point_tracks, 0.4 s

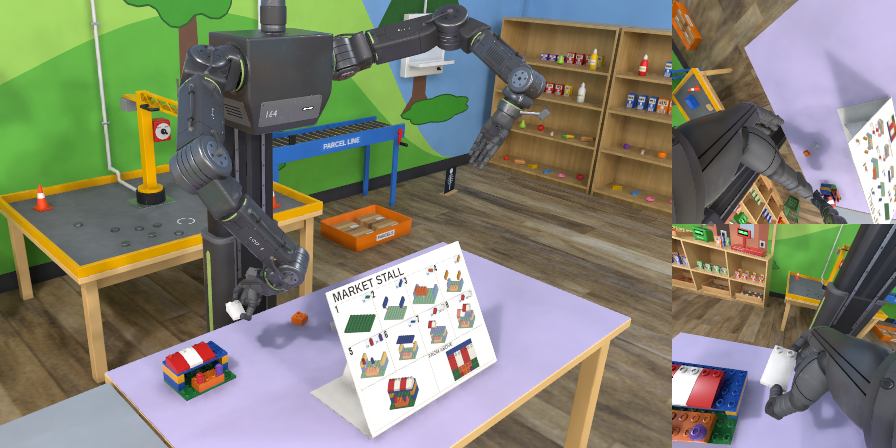R -226 206 1471, -45 88 14, -44 -36 82, 28, tips 13 12 91, 13 68 92, 5 37 54, -8 34 49, -17 30 49. L 365 -166 1575, -59 75 -30, 1 -37 -93, 81, tips 13 10 103, 18 -89 104, 3 -90 105, -11 -90 102, -24 -88 86. Base. Camera 865, 3 -93 -37
0: (259.2, 267.2, 1.454)
1: (239.9, 317.6, 1.451)
2: (233.3, 307.8, 1.491)
3: (0.013, 0.012, 0.091)
4: (0.013, 0.068, 0.092)
5: (0.005, 0.037, 0.054)
6: (-0.008, 0.034, 0.049)
7: (-0.017, 0.030, 0.049)
10: (507.9, 121.6, 1.612)
11: (487.9, 145.9, 1.529)
12: (478.5, 164.9, 1.622)
13: (0.013, 0.010, 0.103)
14: (0.018, -0.089, 0.104)
15: (0.003, -0.090, 0.105)
16: (-0.011, -0.090, 0.102)
17: (-0.024, -0.088, 0.086)
base: (0.000, 0.000, 0.000)

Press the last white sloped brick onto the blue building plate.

0: (238.3, 284.9, 1.434)
1: (221.7, 336.9, 1.428)
2: (214.0, 330.8, 1.450)
3: (0.013, 0.017, 0.090)
4: (0.013, 0.063, 0.091)
7: (-0.017, 0.031, 0.048)
10: (507.8, 121.5, 1.612)
11: (487.8, 145.8, 1.528)
12: (478.4, 164.7, 1.622)
15: (0.003, -0.089, 0.105)
